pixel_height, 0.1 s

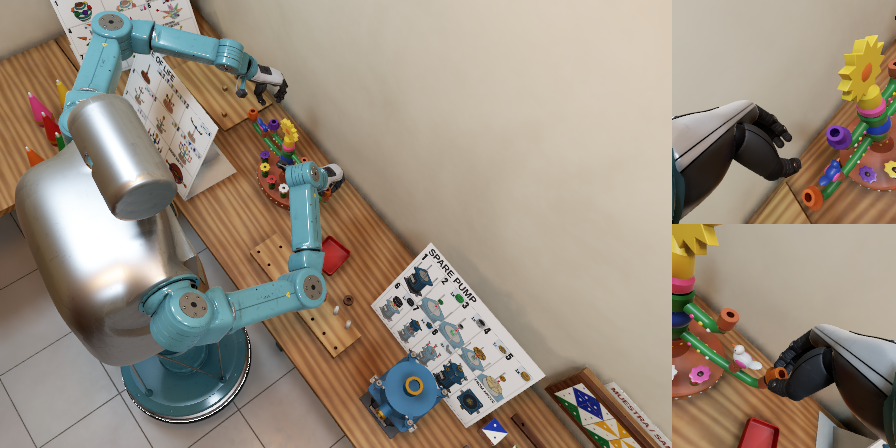R 104 1333 782, 2 100 1, 77 -2 64, 16, tips 15 30 124, 21 61 126, 4 61 126. L -66 1269 1037, 1 100 -1, -91 0 -42, 29, tips 15 -25 124, 21 -69 126, 4 -69 125. Base. Camera 1532, 9 89 45, 100 -10 0

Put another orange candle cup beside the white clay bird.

R326189194500500500485t501505499i500497499m500498500 L270099262500500500501t500500500i500500500m500500500
